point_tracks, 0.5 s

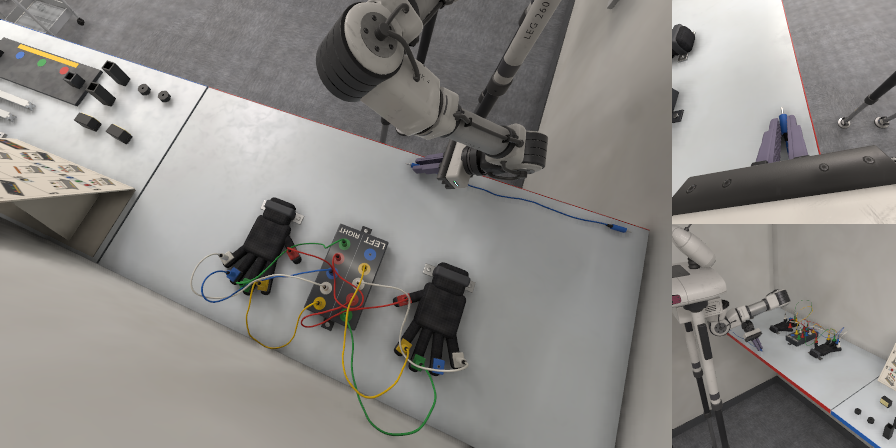R 201 -139 721, -63 -5 77, 37 -90 25, 11. Base. Camera 1534, -7 -29 -95
0: (468.3, 158.8, 0.628)
1: (417.3, 170.1, 0.717)
2: (421.2, 159.2, 0.725)
base: (0.000, 0.000, 0.000)

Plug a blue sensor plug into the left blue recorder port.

0: (463.5, 142.4, 0.537)
1: (418.1, 159.0, 0.646)
2: (422.7, 151.7, 0.651)
